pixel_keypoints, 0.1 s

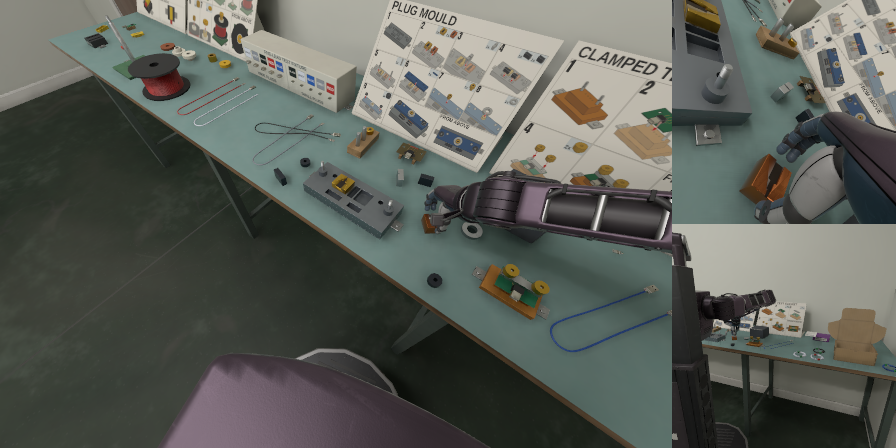R 217 -13 563, 0 55 83, -6 -83 55, 48, tips 13 10 104, 20 70 105, 5 71 105, -8 34 55, -18 33 50. Base. Camera 499, 0 -55 -83

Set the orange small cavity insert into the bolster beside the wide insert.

R616439519600515513591473518t500498500i500501500m500501500r500500500l500500500 B500500500
